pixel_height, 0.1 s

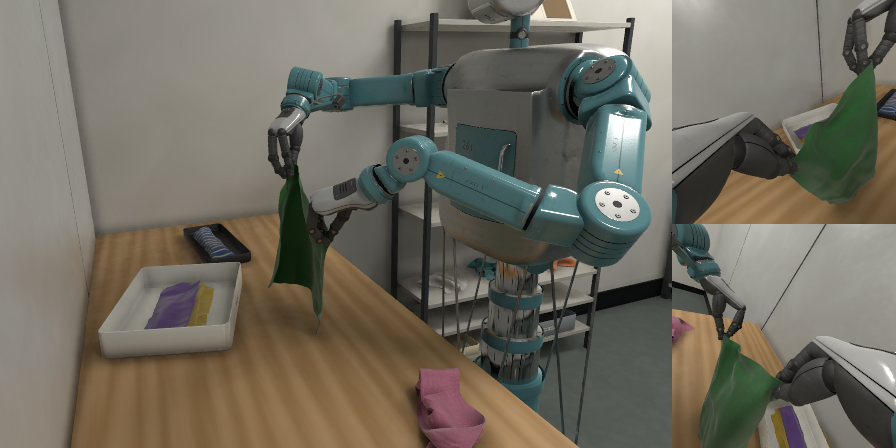R -101 198 1050, 4 97 -23, -52 -18 -84, 0, tips 13 42 124, 22 48 125, 4 48 125. L -22 280 872, -17 86 48, 98 11 14, 0, tips 16 -41 125, 23 -51 126, 4 -47 124. Base. Camera 532, -1 29 96, 100 2 0

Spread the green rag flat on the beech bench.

R282175325497515499500t505527488i497483492m501492495 L320229264492495501500t503470486i496520490m501508496 B500500500
